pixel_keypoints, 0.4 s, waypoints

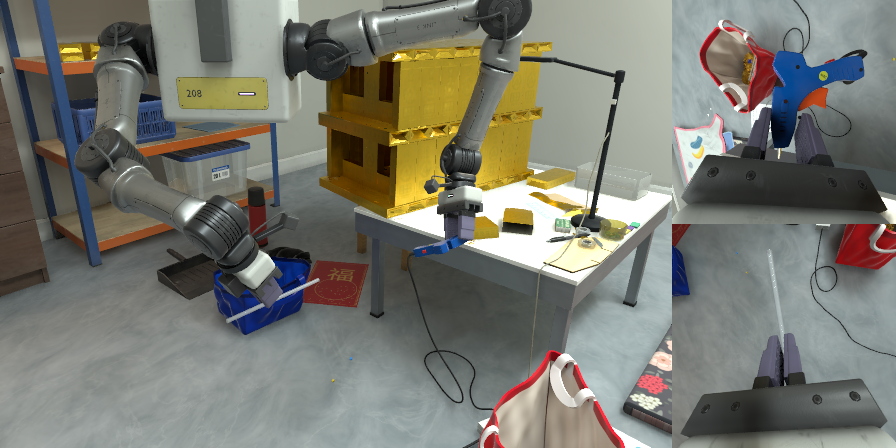R -116 120 867, 36 67 65, 70 27 -67, 5. L 278 25 1136, -6 99 -16, -48 11 87, 32. Base. Camera 936, -1 -93 -38

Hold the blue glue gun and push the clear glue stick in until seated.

R410532528440593522447600527 L580449450570529446576530470 B500500500
